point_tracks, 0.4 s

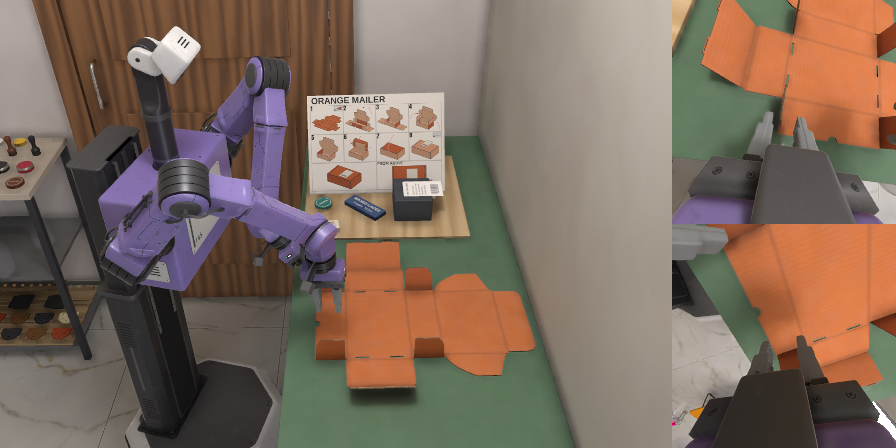R -17 189 1567, 12 80 58, 98 0 -20, 36. L -43 119 1711, 65 63 42, 0 55 -83, 32. Base. Camera 2000, -3 -80 -60
0: (321.1, 264.5, 1.497)
1: (316.2, 303.7, 1.573)
2: (339.7, 304.2, 1.562)
10: (285.8, 240.5, 1.661)
11: (317.7, 276.0, 1.690)
12: (318.2, 263.6, 1.733)
base: (0.000, 0.000, 0.000)

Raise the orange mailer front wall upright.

0: (321.4, 264.5, 1.498)
1: (316.4, 303.7, 1.573)
2: (339.9, 304.2, 1.562)
10: (290.8, 245.0, 1.670)
11: (322.6, 280.1, 1.699)
12: (322.9, 267.8, 1.742)
